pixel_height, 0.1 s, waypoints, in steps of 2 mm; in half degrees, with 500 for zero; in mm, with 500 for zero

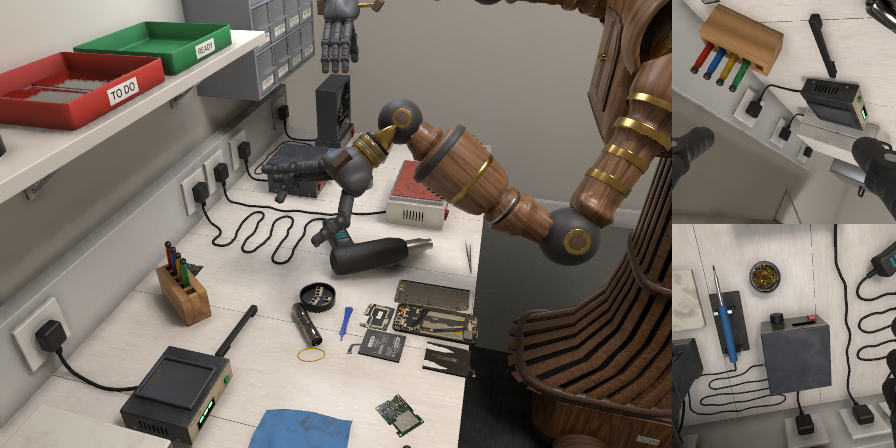R 12 331 1202, 4 99 -13, -32 -12 -94, 126, tips 0 -75 145, 23 74 147, 0 74 147, -23 74 147. L -73 469 751, -74 59 -32, 60 37 -71, 88, tips 0 54 145, 23 -103 129, 0 -52 147, -23 -103 129. Camera 1402, -2 54 84, 100 3 0

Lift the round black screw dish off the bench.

R344060536501500500500 L300226445528456466501t500500500i500498498m500500500r500498498
